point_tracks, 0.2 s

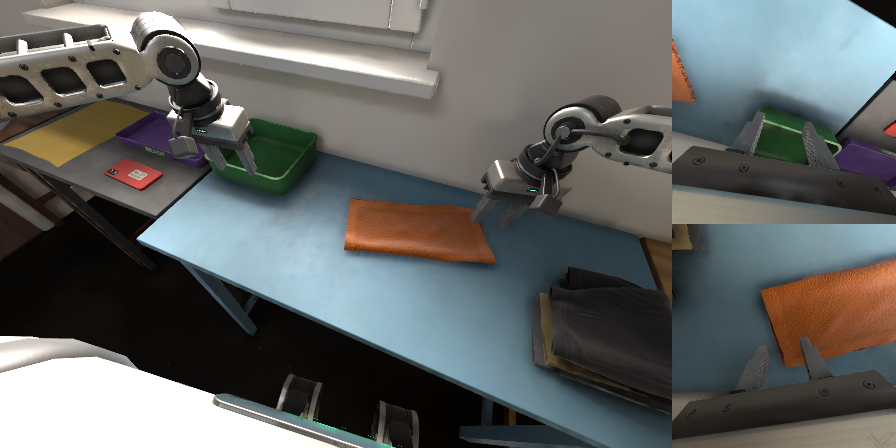R 306 -12 508, -8 57 82, -99 -14 0, 44. L -194 -114 495, 5 46 89, -97 -20 16, 54. Base. Head 14 52. Camera 1232, 0 -62 -78
0: (532.4, 172.4, 0.410)
1: (505.8, 219.1, 0.508)
2: (473.7, 214.7, 0.508)
10: (203.3, 111.5, 0.388)
11: (217.7, 161.1, 0.500)
12: (252.3, 167.2, 0.489)
base: (0.000, 0.000, 0.000)
head: (0.248, 0.900)

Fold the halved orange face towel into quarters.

0: (528.1, 178.1, 0.420)
1: (502.7, 223.3, 0.517)
2: (471.3, 218.9, 0.517)
10: (203.7, 111.4, 0.388)
11: (218.0, 161.0, 0.501)
12: (252.5, 167.1, 0.489)
